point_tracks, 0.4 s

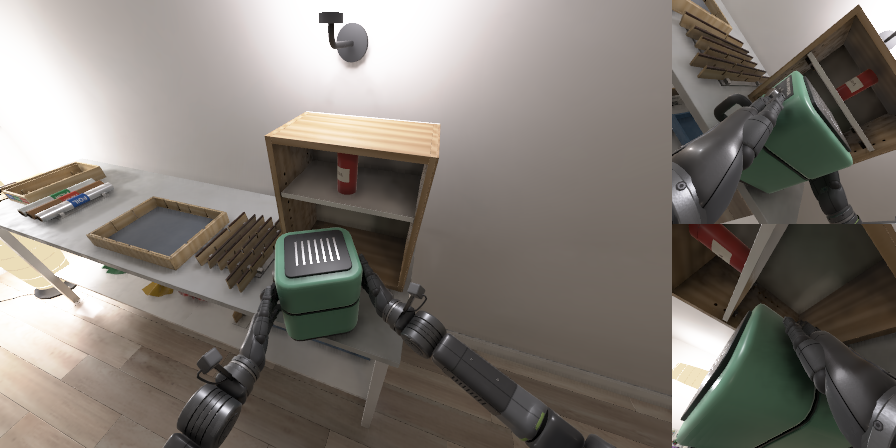R 12 147 628, -98 -8 19, 20 -50 84, 29, tips 56 104 74, 27 143 97, 4 153 102, -18 145 98, -40 123 85. L -82 195 543, 87 -27 42, 50 43 -75, 29, tips 55 -104 74, 26 -143 97, 4 -153 103, -18 -145 97, -40 -122 86. Base. Head 0 38. Camera 642, 0 -79 -62
0: (387.6, 286.8, 0.606)
1: (337.9, 287.6, 0.607)
2: (341.5, 274.1, 0.649)
3: (0.056, 0.104, 0.074)
4: (0.027, 0.143, 0.097)
5: (0.004, 0.153, 0.102)
6: (-0.018, 0.145, 0.098)
7: (-0.040, 0.123, 0.085)
10: (242.1, 336.1, 0.493)
11: (302.2, 319.1, 0.524)
12: (293.7, 303.5, 0.561)
13: (0.055, -0.104, 0.074)
14: (0.026, -0.143, 0.097)
15: (0.004, -0.153, 0.103)
16: (-0.018, -0.145, 0.097)
17: (-0.040, -0.122, 0.086)
base: (0.000, 0.000, 0.000)
head: (0.000, 0.664)

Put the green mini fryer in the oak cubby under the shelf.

0: (376.1, 288.9, 0.601)
1: (326.1, 289.6, 0.603)
2: (330.5, 275.9, 0.644)
6: (-0.018, 0.144, 0.098)
10: (258.1, 334.0, 0.495)
11: (315.8, 315.6, 0.531)
12: (308.5, 303.5, 0.560)
13: (0.056, -0.104, 0.074)
14: (0.027, -0.144, 0.097)
15: (0.004, -0.155, 0.100)
16: (-0.018, -0.146, 0.096)
